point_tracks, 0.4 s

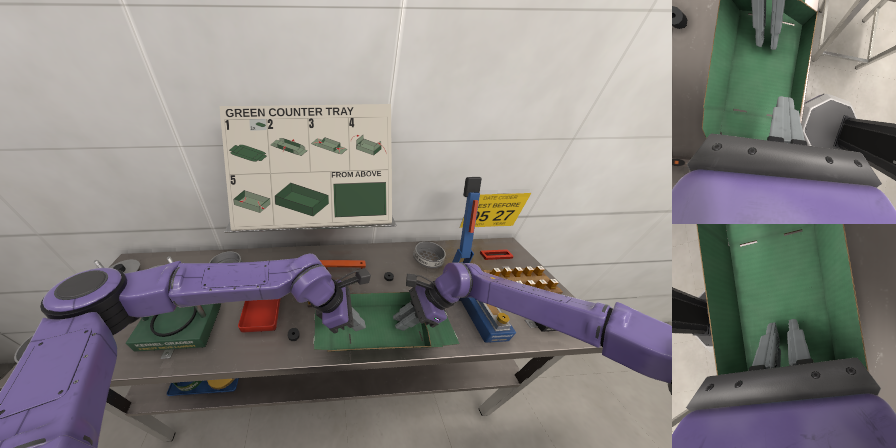R 180 271 653, -56 67 48, -4 -60 80, 16. L 53 243 568, 53 66 53, 4 60 -80, 0. Base. Camera 628, 0 -80 -60
0: (432.8, 298.2, 0.595)
1: (401.5, 326.7, 0.638)
2: (398.2, 314.6, 0.667)
10: (330.4, 299.0, 0.504)
11: (357.6, 327.2, 0.560)
12: (356.6, 319.4, 0.576)
base: (0.000, 0.000, 0.000)

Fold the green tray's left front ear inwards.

0: (431.5, 300.4, 0.603)
1: (401.0, 328.6, 0.646)
2: (397.7, 316.5, 0.675)
10: (301.9, 328.7, 0.460)
11: (331.4, 357.5, 0.517)
12: (331.2, 348.2, 0.533)
base: (0.000, 0.000, -0.001)
